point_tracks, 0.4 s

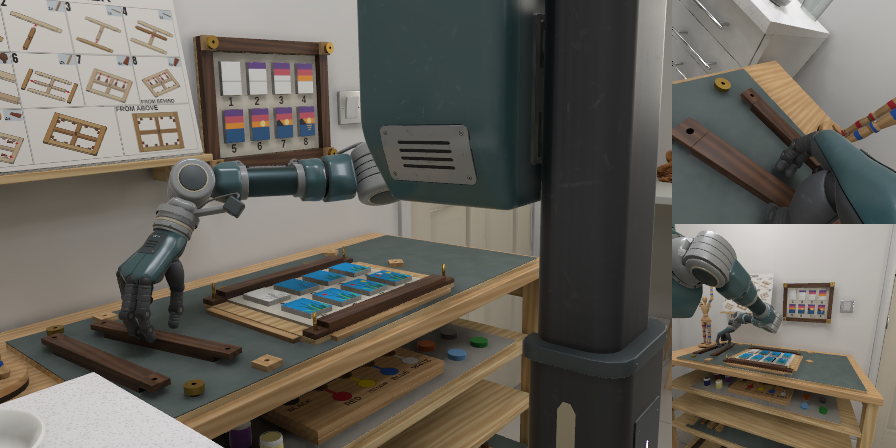R -260 150 920, 3 98 19, -50 18 -85, 38, tips 15 20 125, 24 73 126, 6 73 125, -10 40 66, -22 39 59. Base. Camera 357, -4 -98 -19
0: (151.5, 245.5, 0.898)
1: (173.0, 318.6, 0.945)
2: (143.9, 331.2, 0.896)
3: (0.015, 0.020, 0.125)
4: (0.024, 0.073, 0.126)
5: (0.006, 0.073, 0.125)
6: (-0.010, 0.040, 0.066)
7: (-0.022, 0.039, 0.059)
base: (0.000, 0.000, 0.000)

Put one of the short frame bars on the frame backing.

0: (152.7, 254.0, 0.900)
1: (174.1, 326.4, 0.948)
2: (145.2, 339.5, 0.899)
4: (0.024, 0.074, 0.126)
6: (-0.010, 0.040, 0.065)
7: (-0.021, 0.038, 0.059)
